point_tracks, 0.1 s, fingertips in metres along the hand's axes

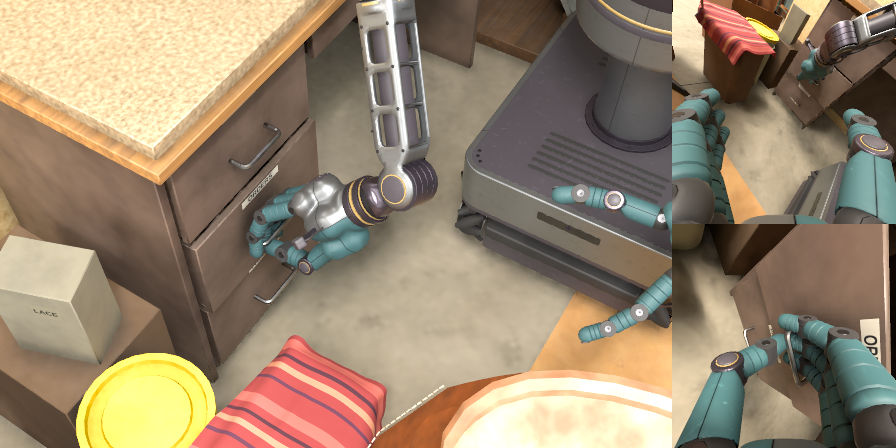R -121 35 1663, -68 29 67, -50 -85 -14, 0, tips 0 -6 227, 37 3 230, 0 13 234, -37 10 232. L 409 66 1465, -94 19 27, -16 -98 14, 202, tips 0 120 232, 37 -117 234, 0 -117 234, -37 -117 234. Camera 1696, -3 -61 -79
0: (313.5, 223.4, 1.583)
1: (273.9, 246.2, 1.664)
2: (268.5, 237.2, 1.662)
3 thumb: (0.000, -0.006, 0.227)
4 index: (0.037, 0.003, 0.230)
5 middle: (0.000, 0.013, 0.234)
6 ring: (-0.037, 0.010, 0.232)
10: (655.2, 249.3, 1.432)
11: (567.3, 197.7, 1.481)
12: (593.3, 328.5, 1.448)
13 thumb: (0.000, 0.120, 0.232)
14 index: (0.037, -0.117, 0.234)
15 middle: (0.000, -0.117, 0.234)
16 ring: (-0.037, -0.117, 0.234)

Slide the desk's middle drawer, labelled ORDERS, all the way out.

0: (336.2, 233.0, 1.562)
1: (295.3, 256.4, 1.643)
2: (289.8, 247.3, 1.641)
3 thumb: (0.000, 0.011, 0.219)
4 index: (0.037, 0.001, 0.229)
5 middle: (0.000, 0.000, 0.229)
6 ring: (-0.037, 0.000, 0.228)
10: (656.0, 249.6, 1.432)
11: (568.0, 198.0, 1.480)
12: (594.1, 328.8, 1.448)
